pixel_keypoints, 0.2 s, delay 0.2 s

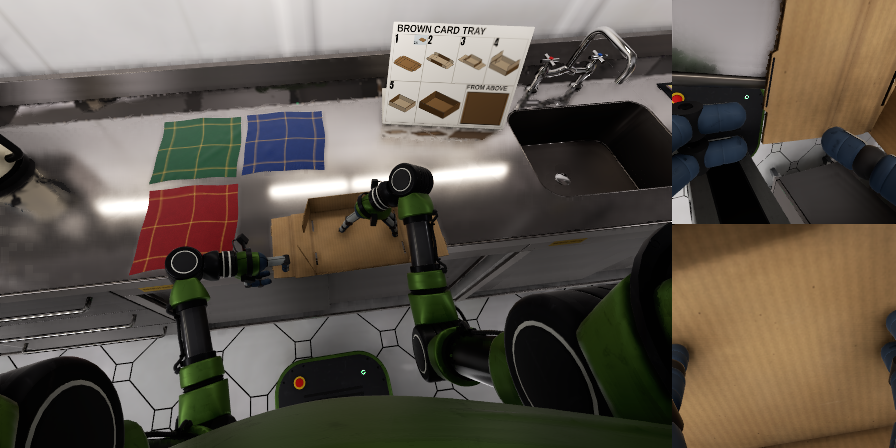R 93 14 857, 0 48 88, 100 2 -1, 126, tips 0 -75 146, 12 74 146, -12 74 147. L -153 132 806, 48 31 82, 84 -43 -34, 44, tips 0 31 130, 12 -30 131, -12 -30 131. Base. Camera 773, 0 -48 -87

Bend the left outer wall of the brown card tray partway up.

R536474506508507505555509506t500504502i500496502m500495502 L416560514458566510438580513t500500500i500500500m500500500
